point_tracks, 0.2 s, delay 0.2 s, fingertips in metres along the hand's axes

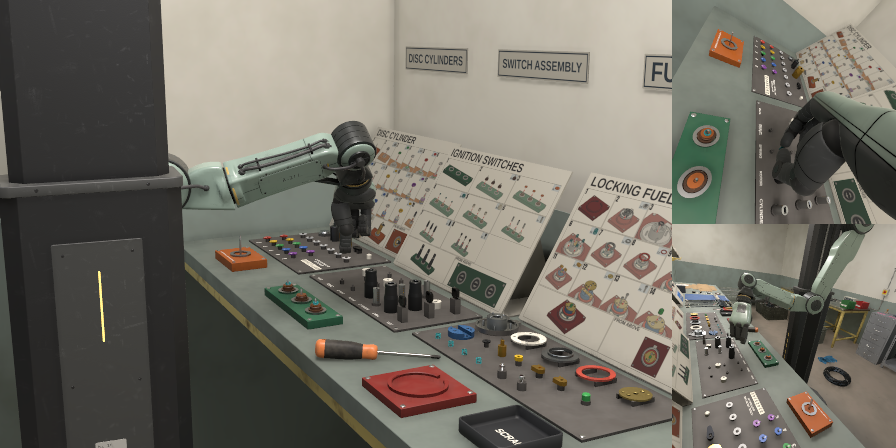R 20 57 1725, 0 97 22, 7 -22 97, 0, tips 22 43 129, 25 66 132, 8 53 80, -14 51 71. Base. Camera 1347, -1 -98 -22
0: (345.0, 192.2, 1.699)
1: (344.8, 253.0, 1.716)
2: (345.3, 250.5, 1.735)
3 thumb: (0.022, 0.043, 0.129)
4 index: (0.025, 0.066, 0.132)
5 middle: (0.008, 0.053, 0.080)
6 ring: (-0.014, 0.051, 0.071)
base: (0.000, 0.000, 0.000)

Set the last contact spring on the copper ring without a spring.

0: (333.1, 194.8, 1.681)
1: (331.5, 256.2, 1.698)
2: (335.1, 253.8, 1.716)
3 thumb: (0.023, 0.046, 0.128)
4 index: (0.025, 0.063, 0.130)
base: (0.000, 0.000, -0.001)
